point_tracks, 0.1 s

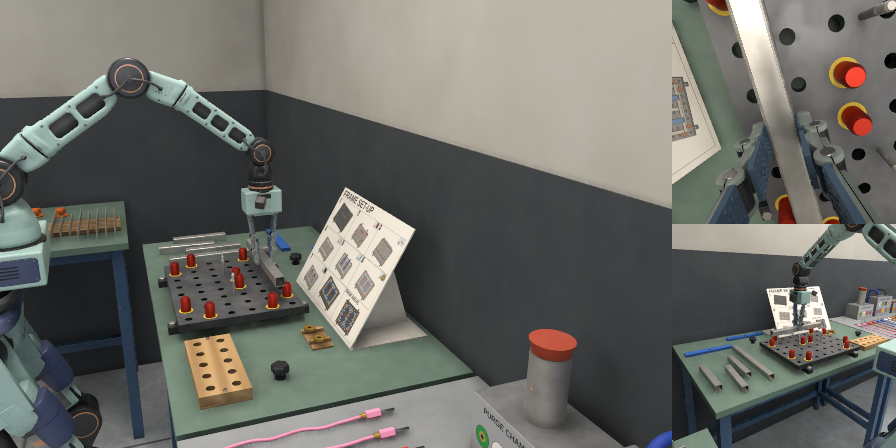R -193 83 1600, 1 96 29, -94 11 -34, 24. Base. Camera 1454, -1 -96 -29
0: (261.1, 210.9, 1.566)
1: (271.0, 253.2, 1.608)
2: (254.8, 255.2, 1.593)
base: (0.000, 0.000, 0.000)

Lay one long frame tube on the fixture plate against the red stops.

0: (261.3, 212.1, 1.566)
1: (266.8, 254.9, 1.604)
2: (259.4, 255.8, 1.597)
